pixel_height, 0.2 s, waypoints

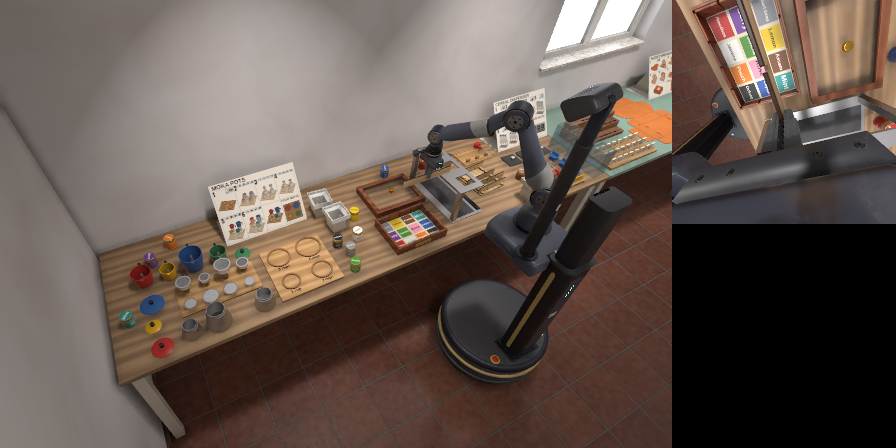R 451 1231 1525, -1 100 0, -47 0 88, 5. Base. Camera 1510, 1 72 70, 100 -1 0

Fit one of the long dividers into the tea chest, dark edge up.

R419183259500500501495 B500500500
